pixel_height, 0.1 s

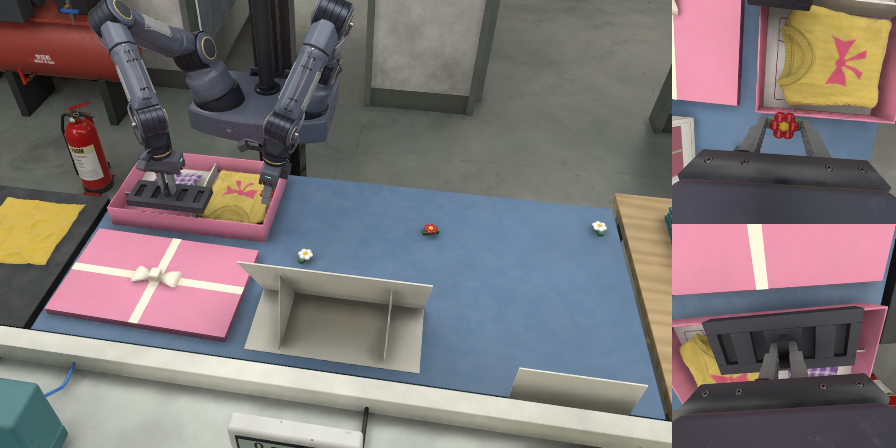R -463 1081 1286, 0 100 0, -99 0 16, 13. L -183 1075 1260, -21 98 3, 16 0 99, 49. Base. Camera 1213, 0 69 73, 100 0 0

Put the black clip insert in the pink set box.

R167188132500500500496 L267192138500500500495 B493464500
